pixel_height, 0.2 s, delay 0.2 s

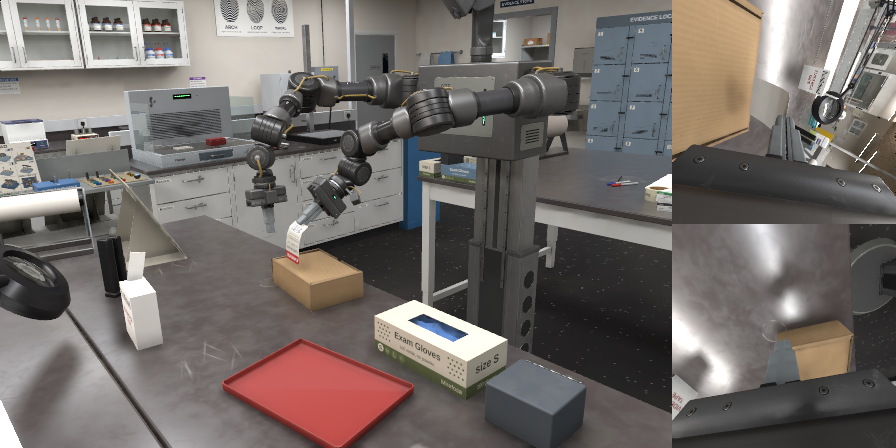R -208 435 1482, 7 99 -12, 86 0 51, 0. L -104 386 1366, -70 57 -42, -49 -82 -29, 0. Base. Camera 582, -1 28 96, 100 4 0

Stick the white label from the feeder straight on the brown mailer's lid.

R269228146500500500501 L302222191500500500499 B500500500
